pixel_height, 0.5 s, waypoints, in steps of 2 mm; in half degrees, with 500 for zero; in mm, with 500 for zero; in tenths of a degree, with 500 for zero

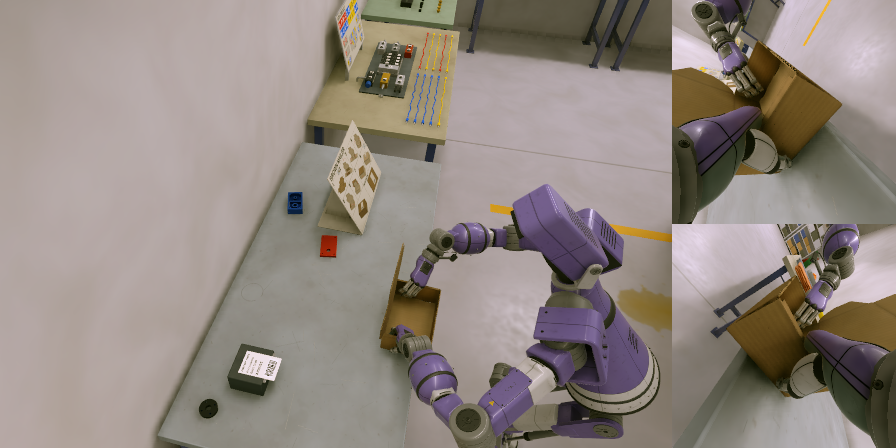R 290 1395 1066, -47 88 4, -29 -11 -95, 6, tips 16 47 122, 21 67 124, 4 69 124, -13 70 121. L 219 1402 830, -41 91 7, -27 -5 -96, 8, tips 13 -43 124, 21 -66 124, 4 -65 125, -12 -64 121. Base. Camera 2202, 1 71 71, 100 -2 0

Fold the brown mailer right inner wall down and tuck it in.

R407291402524500516494t501513496i501498500m500496499r500498499 L393348398499500499492t503491497i500500500m500500500r500501500
